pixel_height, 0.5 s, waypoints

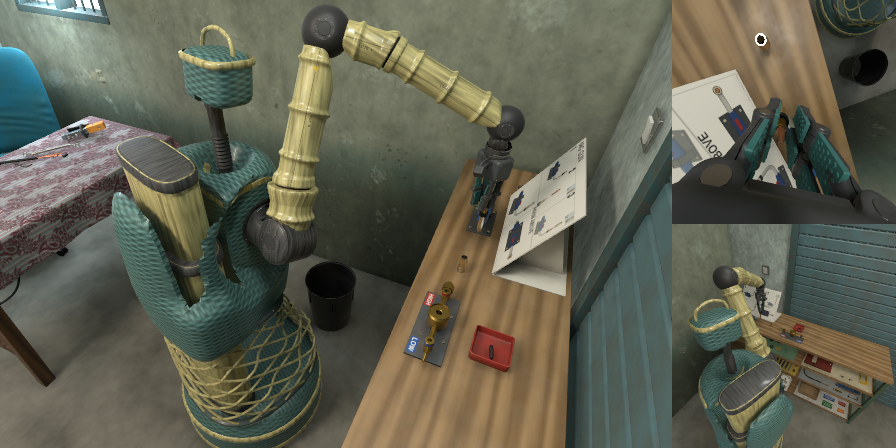R 411 680 940, 0 100 1, -43 -1 90, 19. Base. Camera 856, 0 63 78, 100 0 0

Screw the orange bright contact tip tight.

R489201176500370499500 B500500501
